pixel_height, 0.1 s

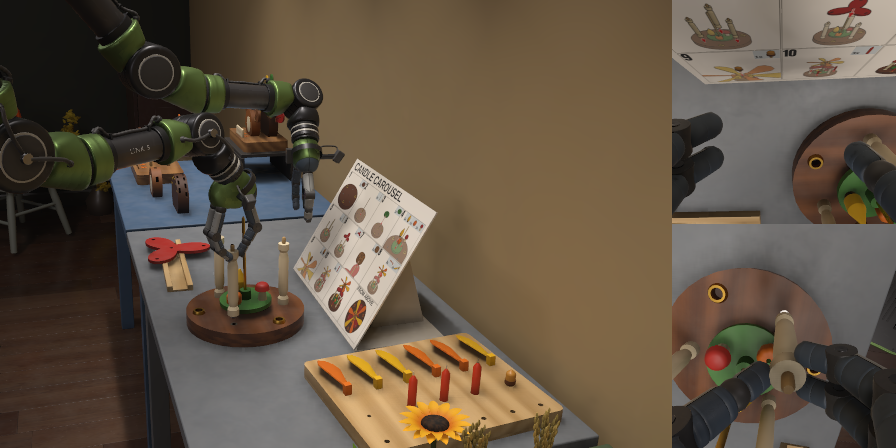R -174 504 1331, 0 100 0, -82 0 -57, 13, tips 0 -15 145, 12 15 147, -12 14 146. L -51 498 1581, 0 100 -3, 20 -3 -98, 75, tips 0 47 145, 12 -46 147, -12 -45 147. Base. Camera 685, 1 32 95, 100 -3 0

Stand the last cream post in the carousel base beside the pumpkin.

R233250178499500500487t500510497i500491497m500492497 L304208187500500500501t500501500 B500500500
